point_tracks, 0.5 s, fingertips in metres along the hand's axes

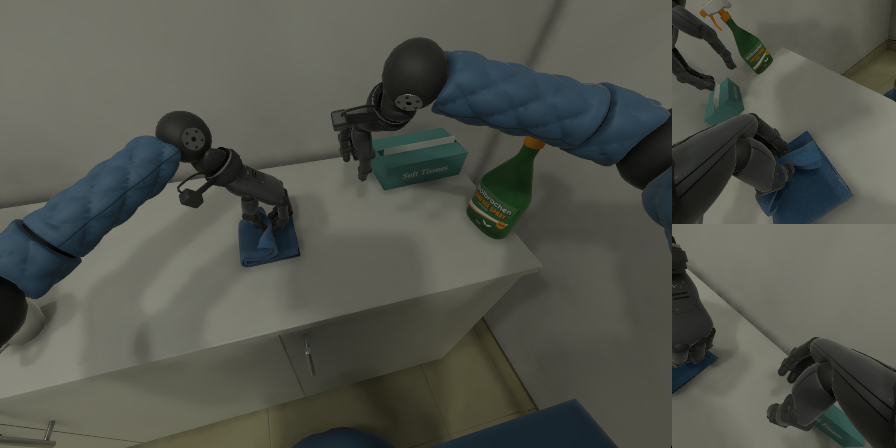R 39 -113 529, 0 65 76, -32 -72 62, 42, tips 17 18 124, 26 76 124, 6 76 124, -15 76 121. L -137 4 571, -11 67 73, -96 11 -25, 4, tips 18 -40 122, 25 -60 124, 6 -61 124, -13 -57 121. Camera 489, 0 -65 -76
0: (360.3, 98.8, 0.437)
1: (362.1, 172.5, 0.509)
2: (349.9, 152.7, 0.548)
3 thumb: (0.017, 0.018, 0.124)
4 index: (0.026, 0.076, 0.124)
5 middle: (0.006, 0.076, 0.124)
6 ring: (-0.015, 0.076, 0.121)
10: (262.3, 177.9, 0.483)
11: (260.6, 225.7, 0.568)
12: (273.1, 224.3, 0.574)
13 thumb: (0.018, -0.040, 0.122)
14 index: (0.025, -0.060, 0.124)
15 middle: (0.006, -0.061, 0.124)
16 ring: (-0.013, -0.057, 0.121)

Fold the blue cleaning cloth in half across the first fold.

0: (360.3, 98.9, 0.437)
1: (362.1, 172.5, 0.510)
2: (350.0, 152.8, 0.548)
3 thumb: (0.017, 0.017, 0.124)
4 index: (0.027, 0.076, 0.124)
10: (270.6, 182.1, 0.494)
11: (255.6, 229.5, 0.573)
12: (289.4, 225.9, 0.590)
13 thumb: (0.017, -0.012, 0.123)
14 index: (0.026, -0.080, 0.124)
15 middle: (0.006, -0.079, 0.124)
16 ring: (-0.016, -0.078, 0.121)
